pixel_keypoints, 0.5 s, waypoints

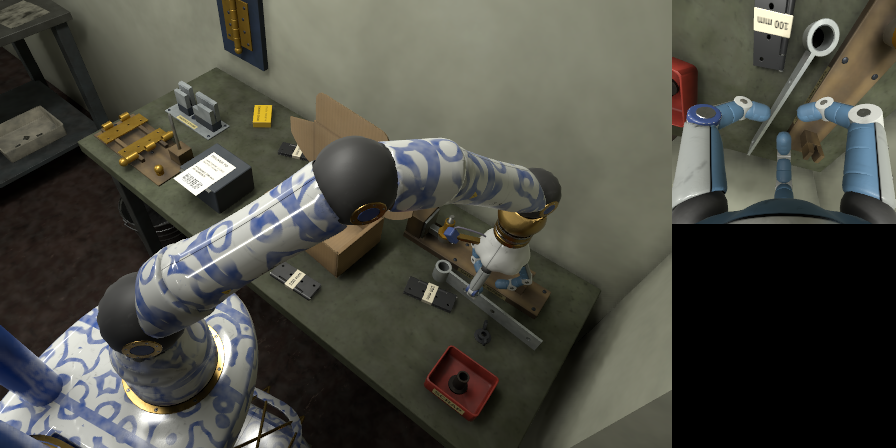R 283 112 874, -4 63 78, 72 -53 46, 33, tips 0 -25 133, 21 12 132, -21 12 132. Base. Camera 810, 4 -63 -78

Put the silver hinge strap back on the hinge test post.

R657556553631618548647594546t500500500i500500500m500500500 B500500500
